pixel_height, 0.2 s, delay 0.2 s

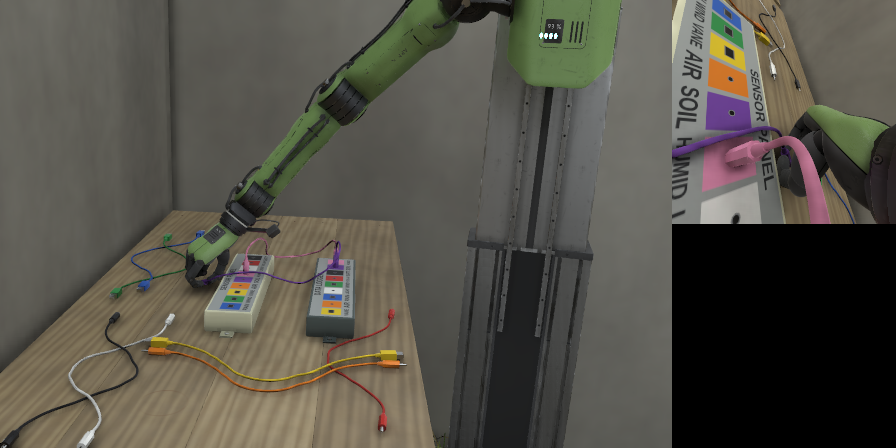R -266 536 1373, -23 95 20, -69 -1 -73, 2, tips 18 34 106, 18 58 108, 6 43 70, -10 40 62. Base. Camera 543, 1 27 96, 100 -4 0

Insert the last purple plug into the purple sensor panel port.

R202283011501497500498t501514492i503485490m500500496r500501496 B500500500
